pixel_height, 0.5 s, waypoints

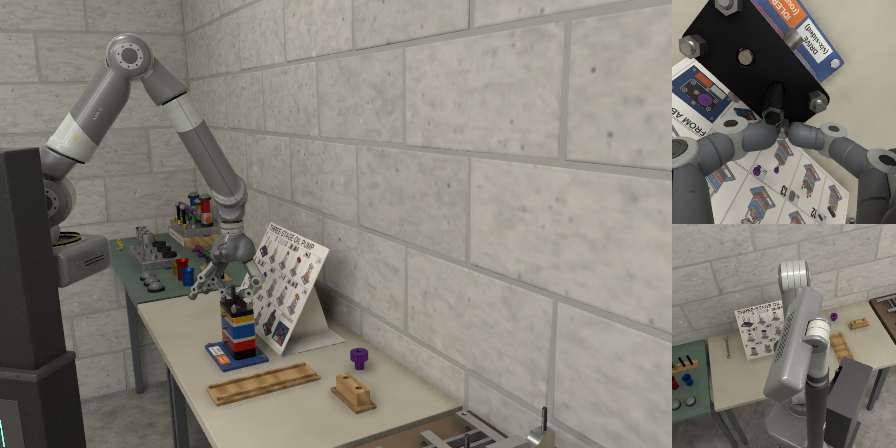R -277 505 1502, 0 100 0, -95 0 31, 8, tips 0 -18 157, 30 116 164, 0 13 159, -30 112 168. Base. Camera 645, -1 21 98, 100 3 0

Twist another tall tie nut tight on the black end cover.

R236296140500541500492t500514493i500484510m500481488r500497502 B500500500
